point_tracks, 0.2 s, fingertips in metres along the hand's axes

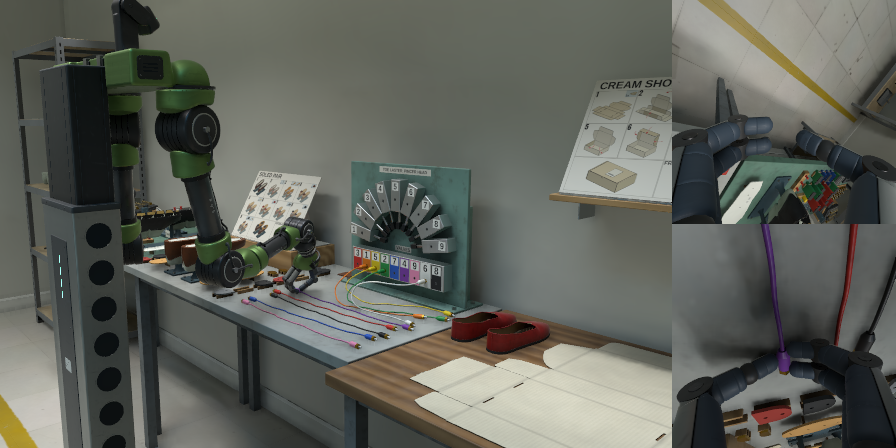R -129 222 2030, -29 91 29, -75 -3 -66, 8, tips 0 -14 129, 12 11 131, -12 12 131. L -912 40 2315, -39 83 40, -84 -50 21, 23, tips 0 20 130, 12 -19 130, -12 -19 130. Base. Camera 564, -1 -99 -17
0: (306.1, 258.0, 1.995)
1: (299.3, 290.5, 2.039)
2: (292.4, 290.8, 2.021)
3 thumb: (0.000, -0.014, 0.129)
4 index: (0.012, 0.011, 0.131)
5 middle: (-0.012, 0.012, 0.131)
10: (99.2, 206.8, 2.266)
11: (87.3, 230.8, 2.319)
12: (96.0, 236.5, 2.310)
13 thumb: (0.000, 0.020, 0.130)
14 index: (0.012, -0.019, 0.130)
15 middle: (-0.012, -0.019, 0.130)
base: (0.000, 0.000, 0.000)

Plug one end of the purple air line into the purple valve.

0: (306.2, 252.8, 1.992)
1: (298.3, 285.5, 2.034)
2: (293.5, 285.7, 2.020)
3 thumb: (0.000, 0.001, 0.119)
4 index: (0.012, 0.000, 0.124)
5 middle: (-0.012, 0.000, 0.124)
10: (99.2, 206.8, 2.267)
11: (87.3, 230.8, 2.320)
12: (96.0, 236.5, 2.311)
13 thumb: (0.000, 0.021, 0.130)
14 index: (0.012, -0.020, 0.130)
15 middle: (-0.012, -0.020, 0.130)
